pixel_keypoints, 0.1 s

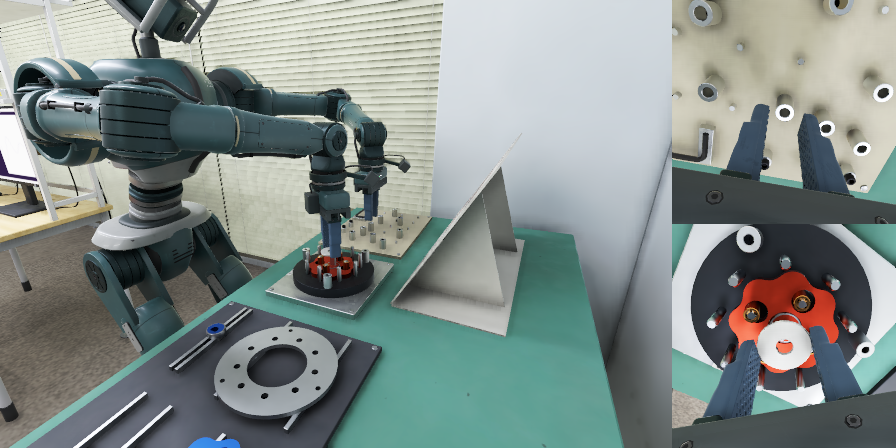R -9 45 713, 4 94 33, 31 31 -90, 40. L 95 -27 962, 3 93 35, -46 33 -82, 25. Base. Camera 363, -3 -94 -35

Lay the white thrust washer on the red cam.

R493448504492527498500541511 L534418500 B500500500
